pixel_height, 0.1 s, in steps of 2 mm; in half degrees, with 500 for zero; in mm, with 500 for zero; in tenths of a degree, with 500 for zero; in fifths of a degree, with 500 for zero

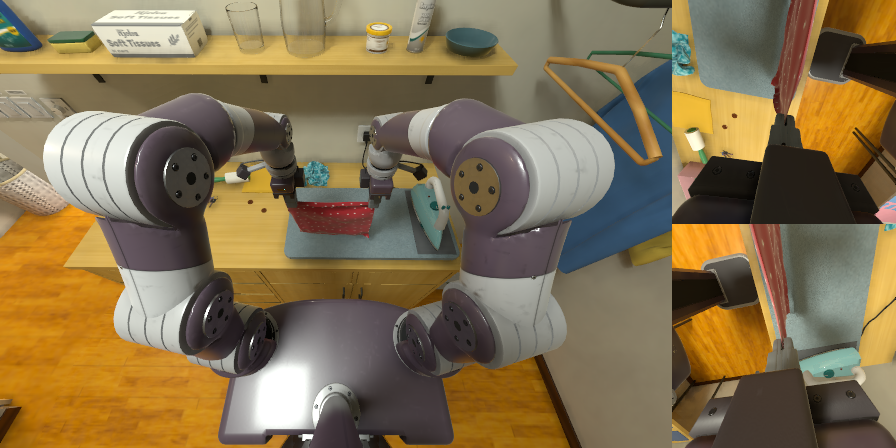R 105 492 386, 0 100 2, 0 -2 100, 3. L -122 492 387, 0 100 1, 0 1 -100, 2. Base. Head 0 57. Camera 1675, 0 84 54, 100 0 0

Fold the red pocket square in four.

R373202592500500500499 L291201592500500500501 B500500500
